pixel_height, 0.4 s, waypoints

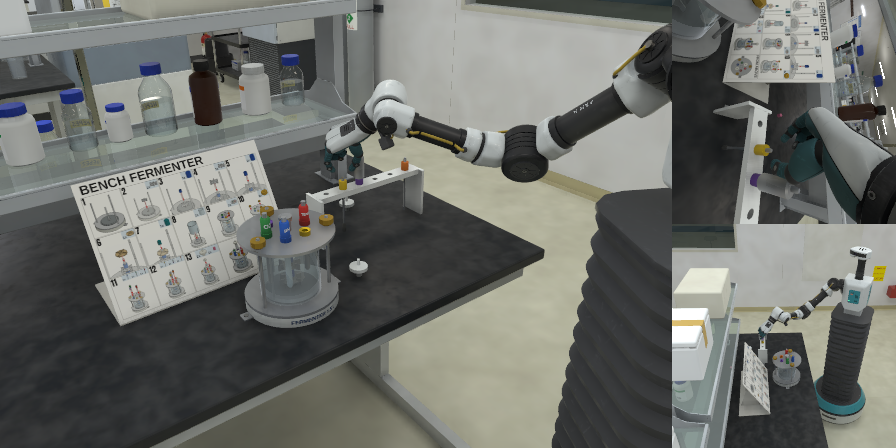R -4 522 1294, -3 89 45, -100 0 -8, 18, tips 15 23 124, 15 70 126, 7 43 74, -10 40 66, -21 39 60. Base. Camera 710, -2 46 89, 100 4 0

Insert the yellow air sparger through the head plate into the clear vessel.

R342182148500500500501t500500500i500501500m500500500r500500499l500500500
